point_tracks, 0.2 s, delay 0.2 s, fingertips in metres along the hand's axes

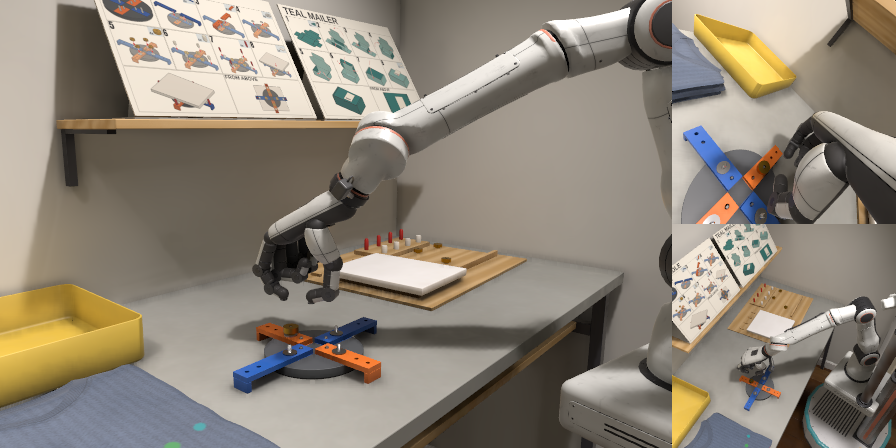R -62 129 905, 0 98 18, -91 -7 41, 18, tips 24 39 154, 25 94 157, 9 62 105, -14 58 93, -31 55 84. Base. Camera 358, 0 -98 -18
0: (296.6, 229.9, 0.884)
1: (307.8, 302.7, 0.897)
2: (287.7, 299.8, 0.913)
3 thumb: (0.024, 0.039, 0.154)
4 index: (0.025, 0.094, 0.157)
5 middle: (0.009, 0.062, 0.105)
6 ring: (-0.014, 0.058, 0.093)
7 little: (-0.031, 0.055, 0.084)
base: (0.000, 0.000, 0.000)

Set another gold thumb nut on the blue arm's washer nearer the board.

0: (331.8, 208.0, 0.969)
1: (342.1, 274.5, 0.984)
2: (322.7, 272.8, 0.996)
5 middle: (0.009, 0.062, 0.106)
7 little: (-0.030, 0.055, 0.084)
